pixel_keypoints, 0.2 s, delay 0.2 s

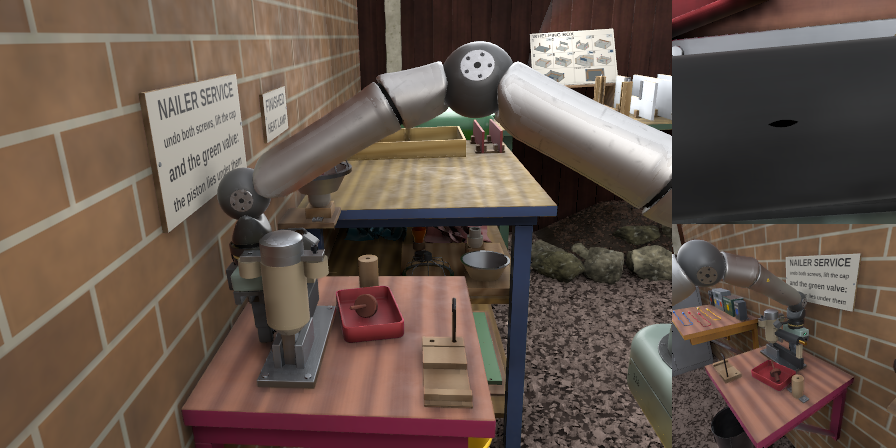R -108 167 858, 11 94 31, -13 33 -94, 20. Camera 441, -6 -95 -32

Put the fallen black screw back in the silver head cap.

R419523506433621503426636509
